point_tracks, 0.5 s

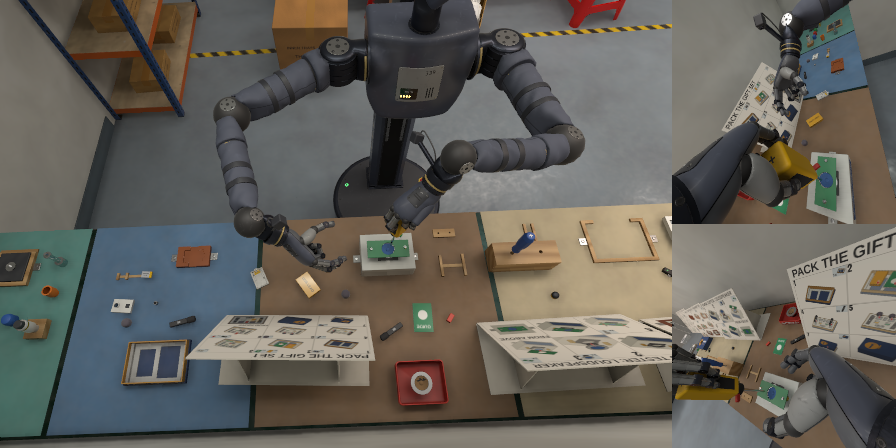R -2 46 980, 82 -25 52, 27 96 3, 76, tips 15 2 124, 24 92 126, 6 92 125, -10 40 66, -22 39 59. L 161 -14 964, -1 40 92, 80 -55 25, 36, tips 17 -20 125, 24 -72 126, 7 -71 126, -10 -43 56, -22 -42 51. Base. Camera 1961, -3 -42 -91
0: (292.7, 255.0, 0.918)
1: (329.1, 223.0, 0.979)
2: (339.4, 259.3, 0.982)
3: (0.015, 0.002, 0.124)
4: (0.024, 0.092, 0.126)
5: (0.006, 0.092, 0.125)
6: (-0.010, 0.040, 0.066)
7: (-0.022, 0.039, 0.059)
10: (408.4, 195.0, 0.854)
11: (408.0, 211.3, 0.971)
12: (391.1, 223.7, 0.957)
13: (0.017, -0.020, 0.125)
14: (0.024, -0.072, 0.126)
15: (0.007, -0.071, 0.126)
16: (-0.010, -0.043, 0.056)
17: (-0.022, -0.042, 0.051)
base: (0.000, 0.000, 0.000)

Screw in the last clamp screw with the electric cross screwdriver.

0: (292.4, 255.7, 0.920)
1: (328.7, 223.7, 0.980)
2: (339.0, 259.9, 0.983)
3: (0.015, 0.001, 0.124)
4: (0.024, 0.092, 0.125)
7: (-0.021, 0.039, 0.059)
10: (425.1, 196.0, 0.853)
11: (420.9, 213.5, 0.969)
12: (408.6, 222.6, 0.959)
13: (0.019, -0.056, 0.113)
14: (0.022, -0.051, 0.120)
15: (0.006, -0.055, 0.119)
16: (-0.010, -0.043, 0.055)
